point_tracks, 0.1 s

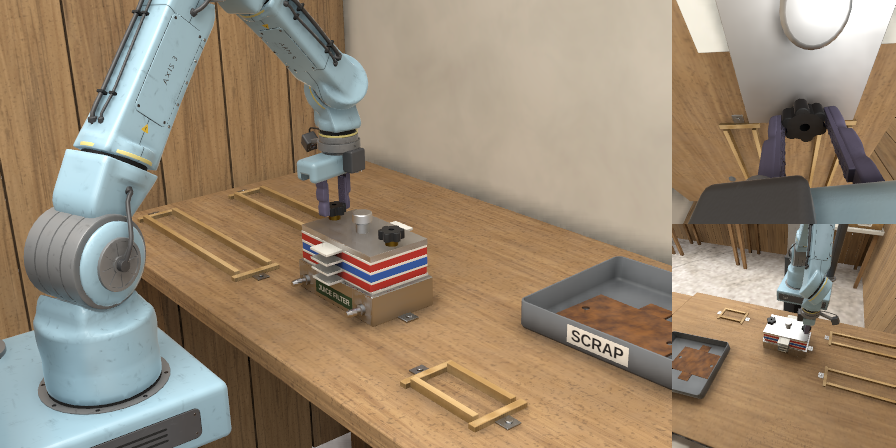R 10 -36 1528, 5 94 34, -70 28 -66, 35. Base. Camera 634, -5 -94 -35
0: (337.1, 129.6, 1.487)
1: (352.4, 196.5, 1.546)
2: (329.0, 205.2, 1.510)
base: (0.000, 0.000, 0.000)

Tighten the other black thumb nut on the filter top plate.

0: (339.0, 131.0, 1.478)
1: (349.0, 201.4, 1.522)
2: (337.2, 203.2, 1.517)
